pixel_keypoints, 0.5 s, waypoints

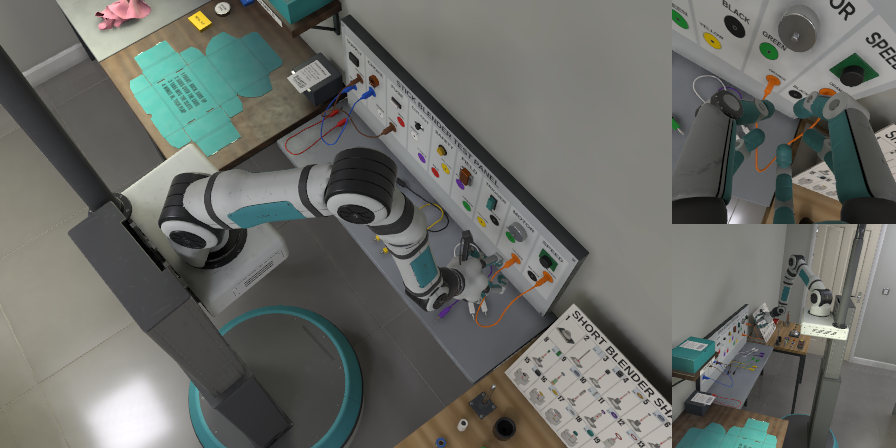R 354 111 1529, 67 -9 73, 36 91 -22, 43, tips 0 -29 146, 28 -9 146, 17 24 146, -18 24 146, -28 -9 146. Base. Camera 1692, -7 -45 -89

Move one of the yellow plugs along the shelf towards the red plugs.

R554514545580491541590523543t500500500i500500500m500500500r500500500l500500500 B500500500
